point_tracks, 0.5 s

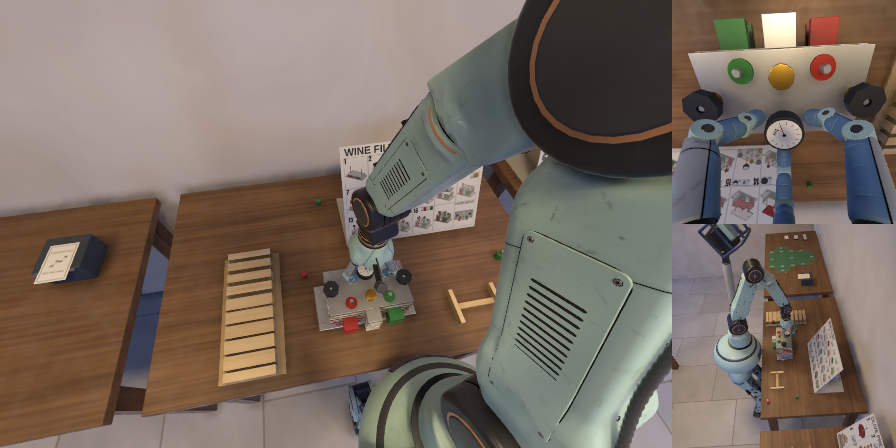R 71 107 657, -1 56 83, -92 -32 21, 49, tips 0 -32 146, 28 17 147, -28 16 147. Base. Head -10 56. Camera 754, 0 -56 -83
0: (370.4, 243.3, 0.557)
1: (378.6, 273.5, 0.649)
2: (351.1, 263.2, 0.664)
3: (0.000, -0.032, 0.146)
4: (0.028, 0.017, 0.147)
5: (-0.028, 0.016, 0.147)
base: (0.000, 0.000, 0.000)
head: (-0.175, 0.979)

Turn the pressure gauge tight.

0: (370.0, 243.0, 0.557)
1: (372.3, 263.2, 0.664)
2: (357.0, 273.4, 0.649)
3: (0.000, -0.026, 0.146)
4: (0.022, 0.012, 0.146)
5: (-0.022, 0.013, 0.146)
